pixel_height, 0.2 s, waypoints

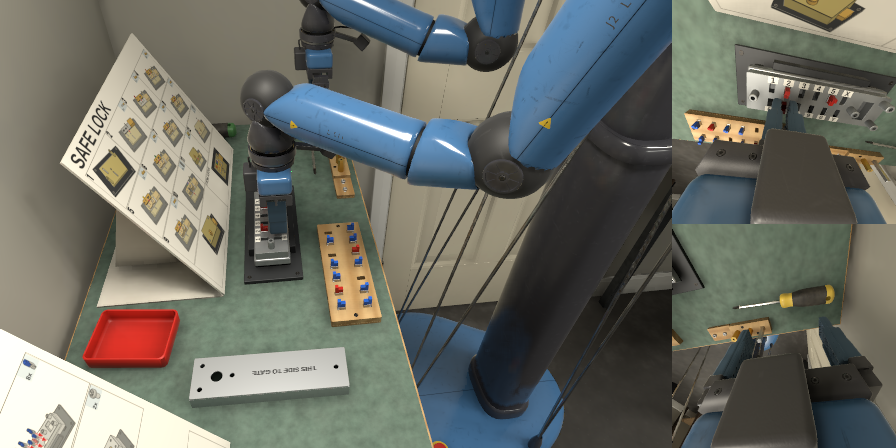R -29 461 900, 0 100 0, -13 0 99, 94. L -86 516 576, 0 100 0, -13 0 99, 11. Base. Camera 575, 1 67 74, 100 -2 0

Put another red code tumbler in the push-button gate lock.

R317102114 L277214077 B500500500
